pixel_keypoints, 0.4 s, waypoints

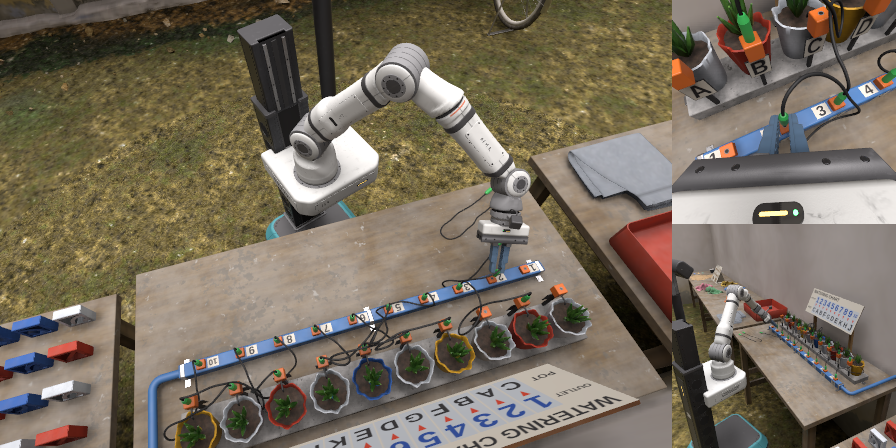R 418 114 938, -3 97 25, -100 -5 7, 12. Base. Camera 969, -5 -52 -85

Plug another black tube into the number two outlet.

R663501514661567512653566511 B500500500
